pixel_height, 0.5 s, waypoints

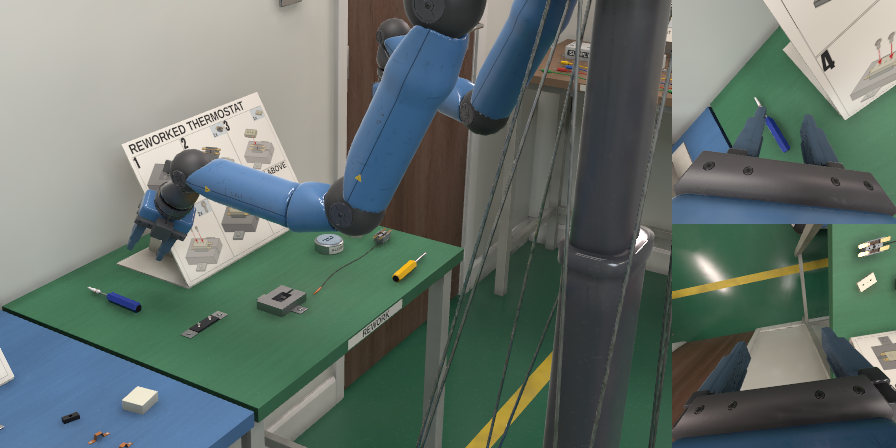R 128 746 2178, 0 100 0, -55 0 -84, 94. L -347 811 1720, -46 81 36, 89 45 13, 46. Base. Camera 916, 0 41 91, 100 -1 0

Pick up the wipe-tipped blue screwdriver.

R390133170 L117267072557437485500 B500500500
